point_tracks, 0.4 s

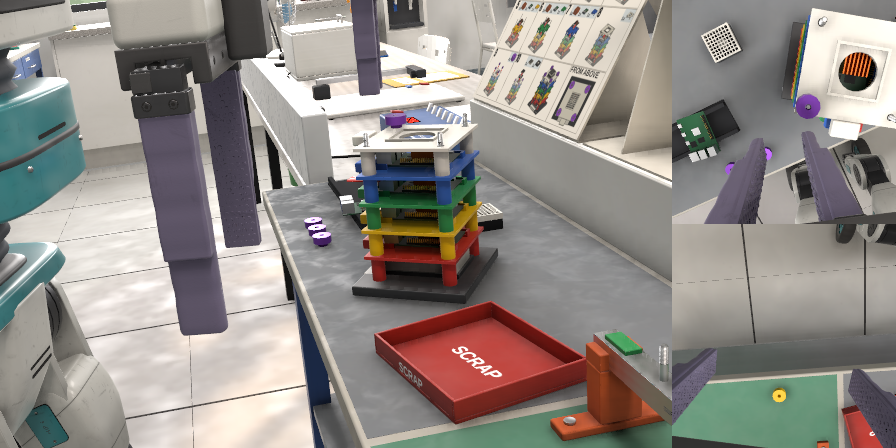R -68 24 508, 11 95 30, 4 -31 95, 128. L 43 -175 1028, 10 95 30, -12 31 -94, 36. Base. Camera 379, -11 -95 -30
0: (192.0, 65.4, 0.471)
1: (199.0, 313.0, 0.438)
2: (241.4, 225.3, 0.578)
10: (361.3, -19.5, 0.992)
11: (367.8, 84.8, 1.002)
12: (371.3, 77.9, 1.054)
base: (0.000, 0.000, 0.000)

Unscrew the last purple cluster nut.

0: (192.2, 65.7, 0.471)
1: (199.3, 313.6, 0.437)
2: (241.5, 225.4, 0.578)
10: (382.6, -17.6, 0.960)
11: (381.9, 90.4, 0.974)
12: (400.7, 82.0, 1.020)
